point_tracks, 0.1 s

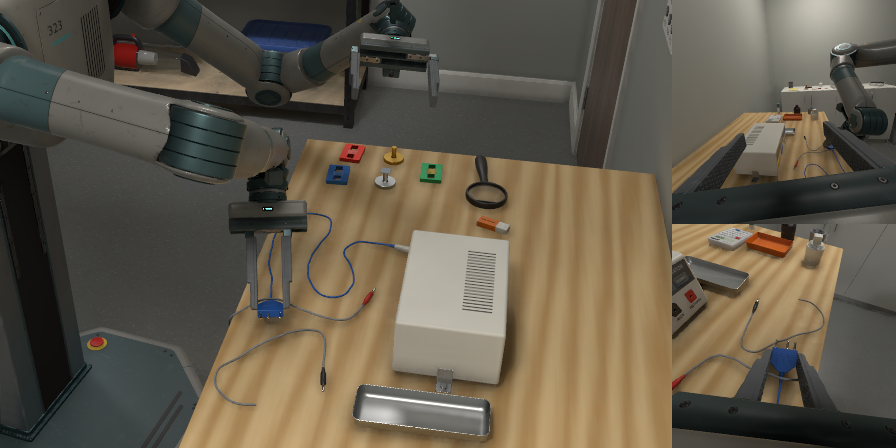R -108 129 1543, 4 99 -16, -100 3 -5, 41. L 104 -230 1662, -4 66 -75, -99 -9 -4, 128. Camera 1824, 2 -82 -57
0: (267.6, 229.1, 1.562)
1: (287.8, 300.5, 1.544)
2: (250.9, 301.7, 1.541)
10: (392.8, 57.3, 1.752)
11: (352.0, 89.2, 1.659)
12: (434.8, 97.5, 1.665)

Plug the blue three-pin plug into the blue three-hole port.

0: (262.2, 226.1, 1.572)
1: (285.1, 293.3, 1.535)
2: (254.1, 296.3, 1.528)
10: (392.9, 57.0, 1.751)
11: (352.0, 89.1, 1.659)
12: (435.0, 97.2, 1.664)
